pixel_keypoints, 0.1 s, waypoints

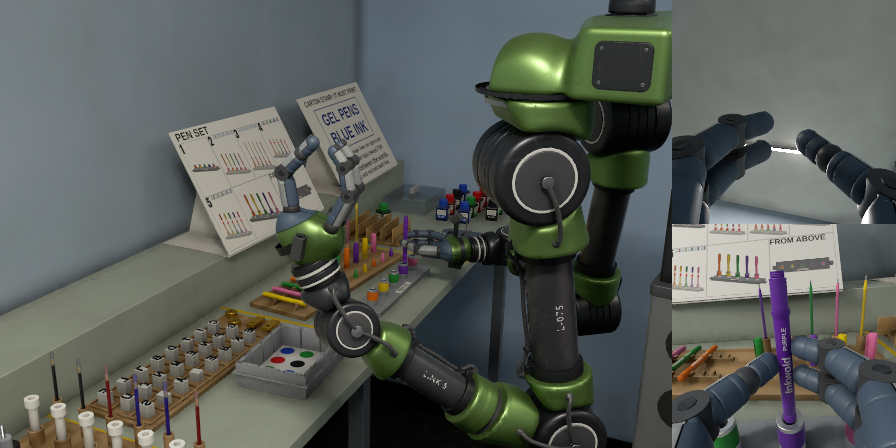R 171 42 1835, -90 -13 42, 44 -28 85, 8, tips 0 -12 145, 12 13 147, -12 13 146. L -14 -87 936, 17 -89 -43, -92 -30 26, 16, tips 0 17 145, 12 -16 146, -12 -16 147. Base. Camera 1545, 0 -95 -30

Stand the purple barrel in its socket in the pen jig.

R618538501568529503571525500t500503499i500498499m500499499 L472522499474384500501397500t500500500i500500500m500500500 B500500500
